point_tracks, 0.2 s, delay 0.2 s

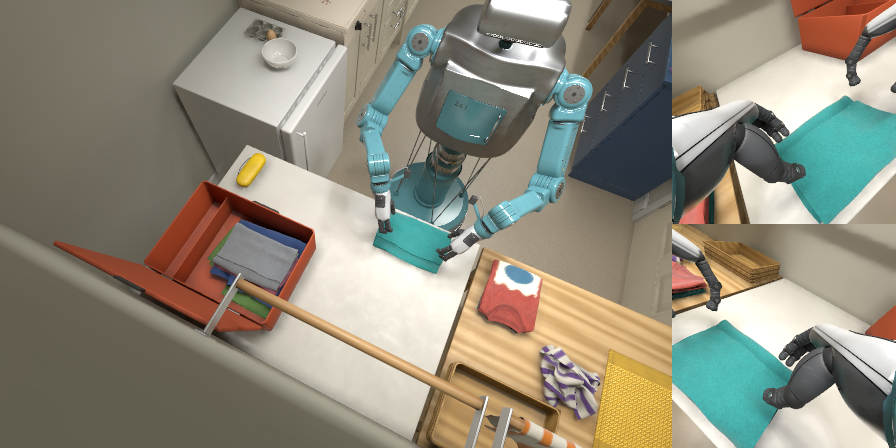R 190 -12 1293, 37 40 84, -26 91 -32, 50, tips 15 14 124, 21 79 125, 4 79 125. L 369 67 1261, -26 11 96, 60 -76 25, 50, tips 15 -14 125, 21 -79 125, 4 -79 125. Base. Camera 1278, 2 -41 -91
0: (380.9, 204.2, 1.192)
1: (392.2, 210.4, 1.304)
2: (387.9, 228.9, 1.282)
3: (0.015, 0.014, 0.124)
4: (0.021, 0.079, 0.125)
5: (0.004, 0.079, 0.125)
10: (466.0, 240.4, 1.146)
11: (450.0, 234.8, 1.270)
12: (439.1, 251.0, 1.252)
13: (0.015, -0.014, 0.125)
14: (0.021, -0.079, 0.125)
15: (0.004, -0.079, 0.125)
base: (0.000, 0.000, 0.000)

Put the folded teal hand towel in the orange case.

0: (384.9, 197.7, 1.196)
1: (394.8, 206.4, 1.308)
2: (391.0, 224.3, 1.281)
4: (0.022, 0.079, 0.125)
10: (468.3, 232.5, 1.151)
11: (451.1, 230.1, 1.275)
12: (440.7, 245.6, 1.252)
13: (0.015, -0.013, 0.124)
